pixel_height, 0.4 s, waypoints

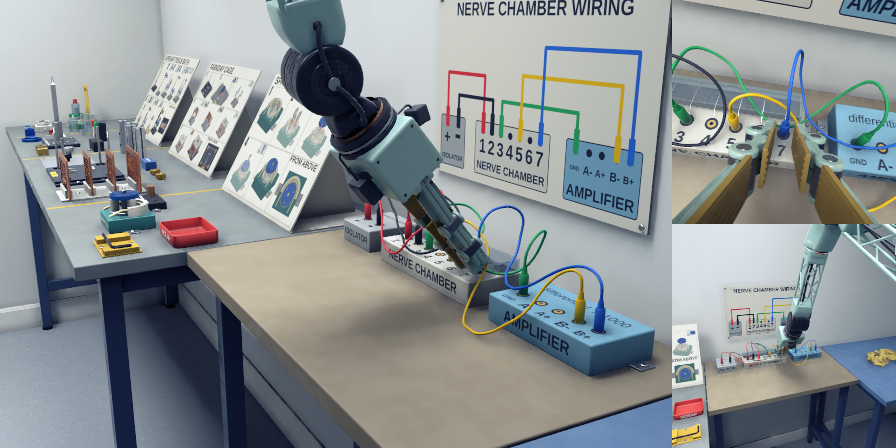R 180 333 1032, 59 76 27, 44 -2 -90, 22. Camera 405, 0 27 96, 100 1 0

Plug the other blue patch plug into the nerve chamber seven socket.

R456243088500500500500
